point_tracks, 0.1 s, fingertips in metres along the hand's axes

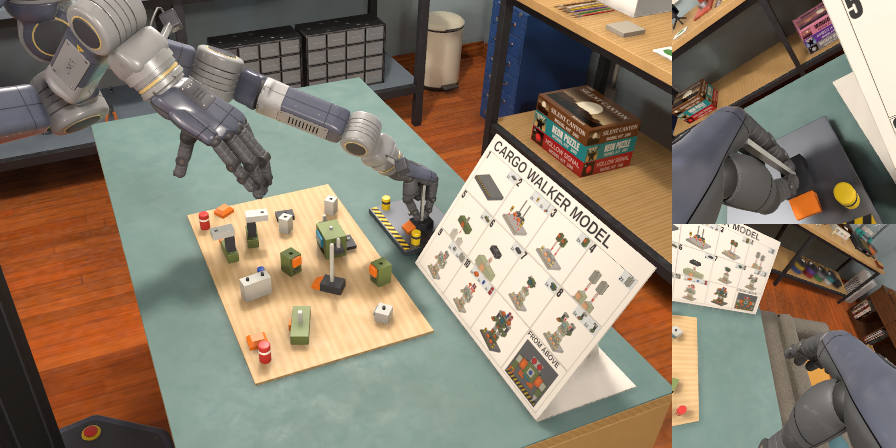R -150 -64 950, 1 81 59, 97 14 -20, 96, tips 15 -12 123, 21 106 124, 4 106 125, -13 107 122, -28 104 102. L 177 -21 1506, 11 86 50, -89 31 -35, 0, tips 15 -38 124, 17 -54 126, 6 -45 63, -10 -43 56, -22 -42 51. Base. Camera 914, -1 -81 -59
0: (210.9, 89.6, 0.880)
1: (179.6, 168.4, 0.962)
2: (262.7, 179.5, 0.938)
3 thumb: (0.015, -0.012, 0.123)
4 index: (0.021, 0.106, 0.124)
5 middle: (0.004, 0.106, 0.125)
6 ring: (-0.013, 0.107, 0.122)
7 little: (-0.028, 0.104, 0.102)
10: (417.4, 160.7, 1.446)
11: (416.3, 214.5, 1.503)
12: (424.4, 211.5, 1.510)
13 thumb: (0.015, -0.038, 0.124)
14 index: (0.017, -0.054, 0.126)
15 middle: (0.006, -0.045, 0.063)
16 ring: (-0.010, -0.043, 0.056)
17 little: (-0.022, -0.042, 0.051)
base: (0.000, 0.000, 0.000)

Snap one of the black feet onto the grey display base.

0: (213.5, 89.6, 0.881)
1: (181.8, 168.3, 0.962)
2: (264.9, 179.5, 0.939)
10: (416.5, 165.2, 1.453)
11: (415.1, 218.5, 1.509)
12: (423.2, 215.6, 1.516)
13 thumb: (0.016, -0.046, 0.122)
14 index: (0.018, -0.046, 0.123)
16 ring: (-0.010, -0.043, 0.055)
17 little: (-0.021, -0.041, 0.051)
